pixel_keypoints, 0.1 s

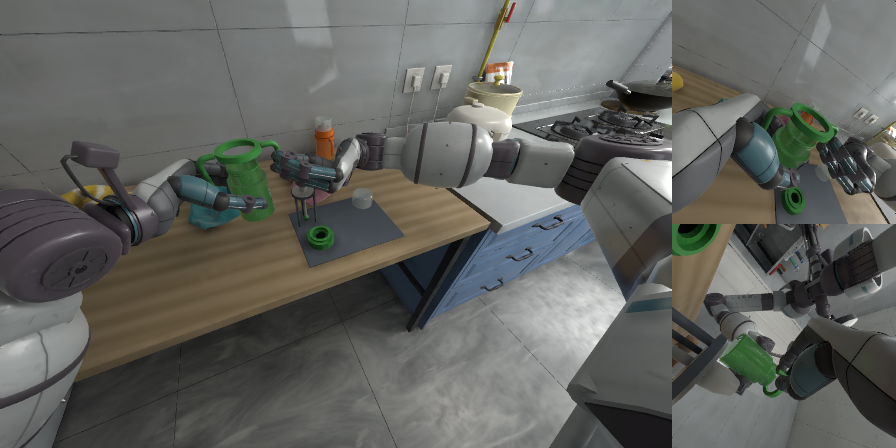R -99 -114 412, -92 -10 -37, 22 66 -72, 3, tips 21 44 153, 29 67 154, 6 68 154. L -164 -63 421, 75 1 66, 53 59 -61, 60, tips 22 -13 153, 30 -94 154, 6 -94 155. Base. Camera 428, 0 -72 -69

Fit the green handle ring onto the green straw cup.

R505432515446411510447418520t503525491i500484493m500492496 L334435500418462511407436490t501472496i500517497m500511498 B500500500
